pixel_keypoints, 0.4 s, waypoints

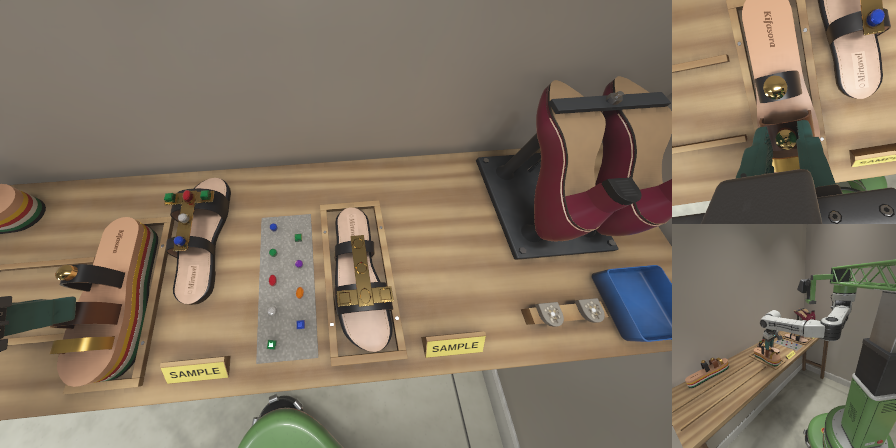R -351 106 303, -2 15 99, 100 -8 3, 26. Base. Head 40 66. Camera 441, 0 -41 -91

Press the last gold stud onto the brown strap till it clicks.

R093616514187631484227626484 B500500500
